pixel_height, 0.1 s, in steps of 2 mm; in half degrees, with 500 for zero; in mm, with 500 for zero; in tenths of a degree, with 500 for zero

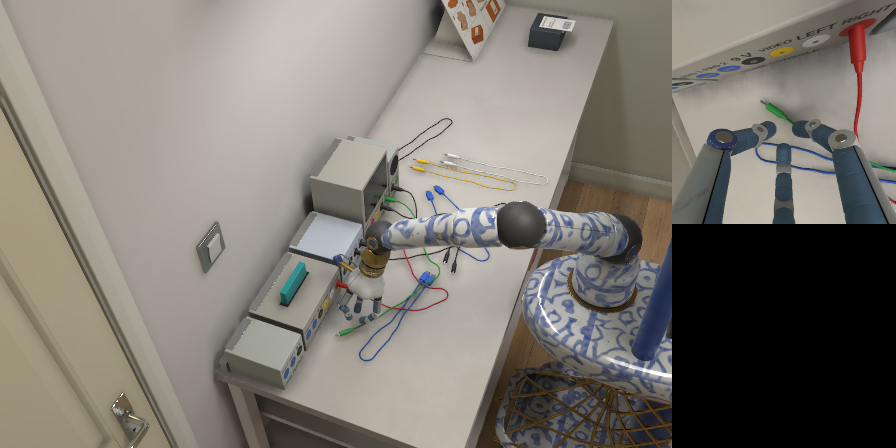R -58 1406 1079, -28 96 -11, 89 30 36, 22, tips 0 -19 147, 17 10 147, -16 9 146. Base. Camera 2287, -6 71 70, 100 8 0

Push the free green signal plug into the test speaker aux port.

R353317435500500500501t500500500i500500500m500500500 B500500500
